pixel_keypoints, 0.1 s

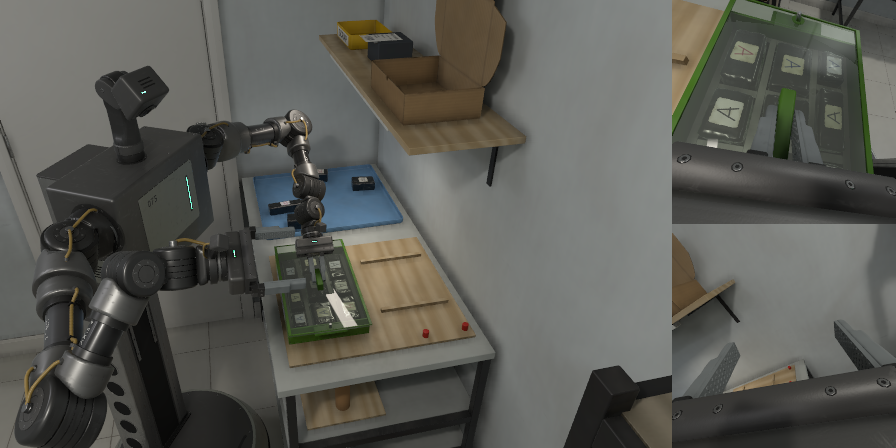R -78 61 983, 97 -8 24, 21 74 -64, 110. L -52 160 1601, 15 95 -27, -98 11 -16, 18. Base. Camera 1919, 0 -84 -55

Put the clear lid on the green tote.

L476521500473581499490577501 B500500500
